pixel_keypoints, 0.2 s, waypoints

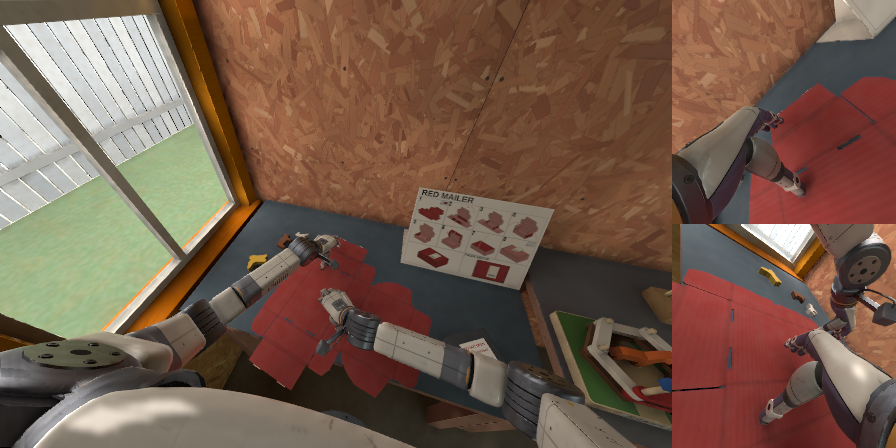R -19 293 728, -9 58 81, -52 -72 46, 96, tips 16 -15 122, 21 106 124, 4 106 125, -13 107 122, -28 104 102. L -22 127 888, 8 58 81, -50 73 -47, 96, tips 14 10 123, 21 -106 124, 4 -106 125, -13 -107 122, -28 -104 102. Camera 749, 0 -70 -72

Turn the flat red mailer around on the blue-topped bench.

R494629474502669479483620477t500505502r500500500l500500500 L483534477479575478494538481t503504499
